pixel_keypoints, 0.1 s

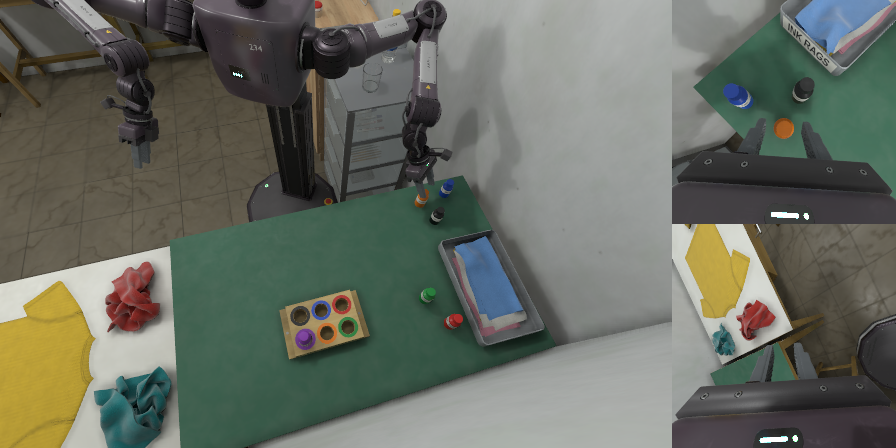R -567 -183 965, -25 80 55, 11 -54 83, 28. L 300 -119 1090, 36 65 67, -57 72 -40, 51. Base. Camera 996, 3 -46 -89

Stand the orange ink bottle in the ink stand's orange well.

R303346500 L582403500584456500594435500 B500500500
